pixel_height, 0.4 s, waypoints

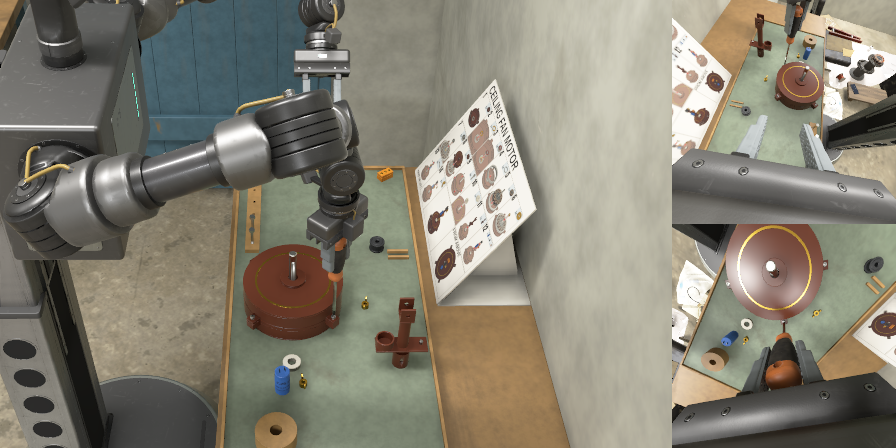R 38 1078 1057, 1 100 -1, 64 0 77, 33. L 8 1005 1394, 3 71 -71, -100 0 -5, 46. Base. Camera 1294, 2 69 73, 100 -4 0

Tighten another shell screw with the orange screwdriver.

R335257216500490500468 L321111289 B500500500
